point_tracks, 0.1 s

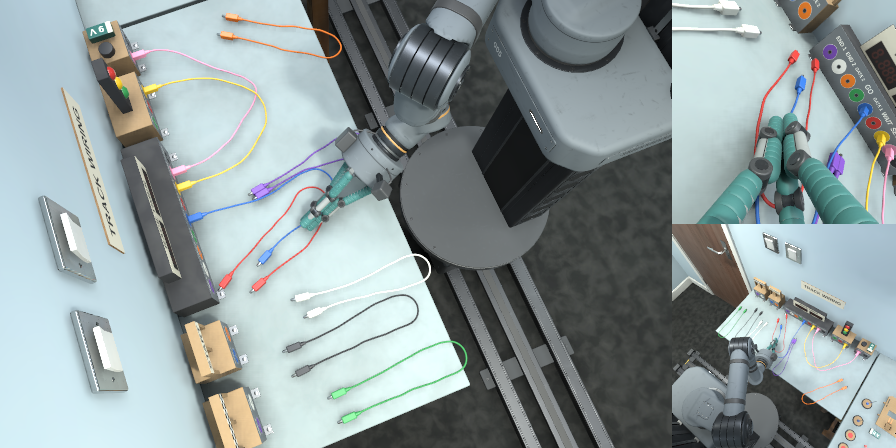R -52 -4 1099, -69 65 31, -37 5 -93, 2. Base. Camera 1078, 0 -26 -96
0: (352.5, 177.4, 1.062)
1: (309.6, 220.6, 1.109)
2: (304.9, 221.1, 1.089)
base: (0.000, 0.000, 0.000)

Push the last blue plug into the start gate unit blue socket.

0: (349.3, 176.2, 1.038)
1: (307.8, 219.9, 1.095)
2: (298.3, 221.1, 1.056)
